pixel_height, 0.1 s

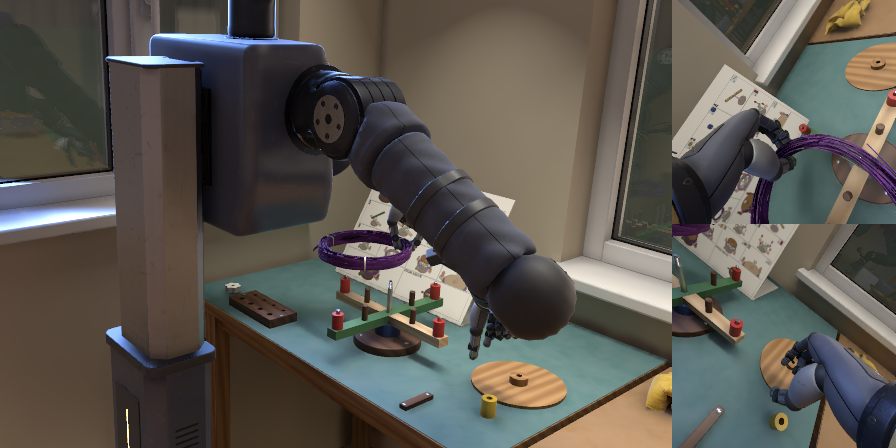R 277 561 1185, -11 98 14, 60 -4 80, 23, tips 15 20 124, 15 73 125, 7 43 74, -10 40 66, -22 39 59. L 166 475 1491, -4 100 -1, -98 -4 -17, 15, tips 15 -30 125, 23 -59 125, 6 -60 125, -10 -42 56, -22 -41 51. Base. Camera 658, 1 28 96, 100 -4 0

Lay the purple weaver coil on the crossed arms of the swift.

R488364084499505504501t500500500i499500500m500500500r500500500l500500500 L419251179500506501486t502477492i498511496m500511495r500501501l500500500
